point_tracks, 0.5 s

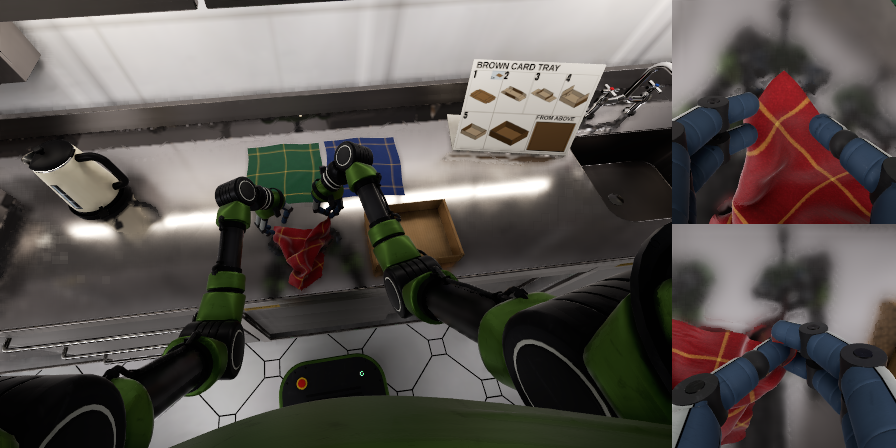R -23 -37 940, 0 48 88, 96 -25 13, 0, tips 0 -5 145, 12 1 146, -12 5 147. L -183 1 942, 0 49 87, 78 -55 31, 34, tips 0 26 146, 12 -25 147, -12 -25 146. Base. Camera 873, 0 -48 -88
0: (326.4, 188.4, 0.835)
1: (324.4, 211.8, 0.939)
2: (330.6, 210.2, 0.941)
3: (0.000, -0.005, 0.145)
4: (0.012, 0.001, 0.146)
5: (-0.012, 0.005, 0.147)
10: (268.7, 202.1, 0.838)
11: (283.1, 218.7, 0.951)
12: (268.6, 228.2, 0.934)
13: (0.000, 0.026, 0.146)
14: (0.012, -0.025, 0.147)
15: (-0.012, -0.025, 0.146)
base: (0.000, 0.000, 0.000)

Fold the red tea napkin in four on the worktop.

0: (326.4, 188.4, 0.835)
1: (324.3, 211.8, 0.939)
2: (330.7, 210.1, 0.941)
3: (0.000, 0.025, 0.125)
4: (0.012, -0.021, 0.133)
5: (-0.012, -0.022, 0.132)
10: (271.8, 208.1, 0.861)
11: (285.3, 223.2, 0.975)
12: (271.6, 233.2, 0.957)
